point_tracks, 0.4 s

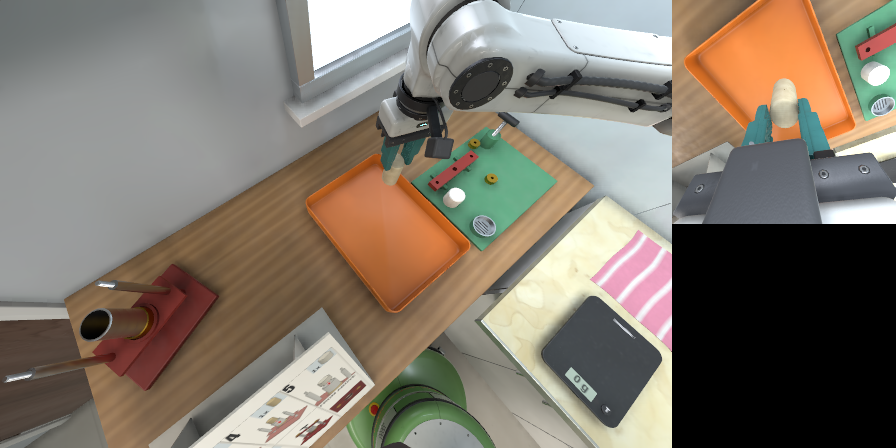R 117 -126 430, 0 36 93, 95 -29 11, 32. Base. Head -17 69. Camera 570, 0 -36 -93
0: (416.9, 103.8, 0.318)
1: (383.1, 160.9, 0.427)
2: (408.3, 153.9, 0.433)
base: (0.000, 0.000, 0.000)
head: (-0.300, 1.201)

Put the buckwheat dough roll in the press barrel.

0: (353.1, 112.7, 0.286)
1: (333.8, 172.0, 0.394)
2: (361.1, 164.4, 0.401)
head: (-0.300, 1.199)
